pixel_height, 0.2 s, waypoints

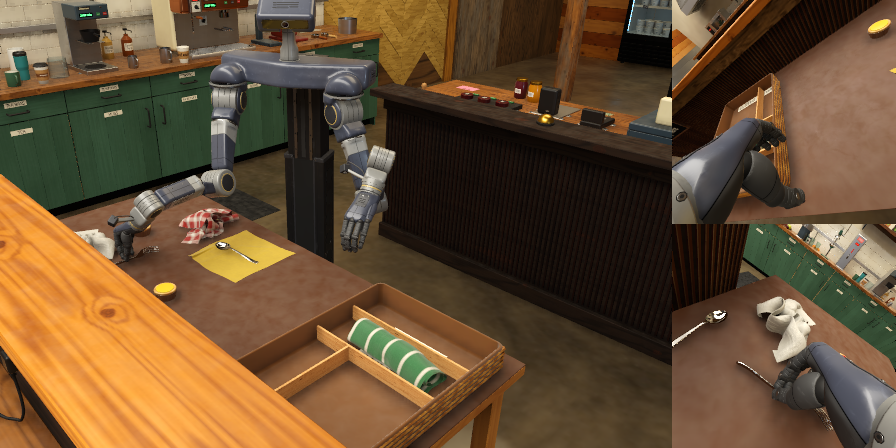R -665 937 1669, -11 99 -7, -75 -4 66, 0, tips 16 36 126, 20 46 122, 6 44 117, -12 46 116, -27 83 109. L 57 791 1503, 0 100 0, 52 0 86, 75, tips 16 -2 124, 21 -92 125, 4 -92 125, -12 -93 121, -28 -94 108. Base. Camera 964, 0 44 90, 100 0 0

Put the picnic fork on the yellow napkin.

R123252036500500500501t500507498i501509504m500507505r500502500l501499500 L354239173500500500501t500500500i501499500m500500500r500500500l500500500 B500500500
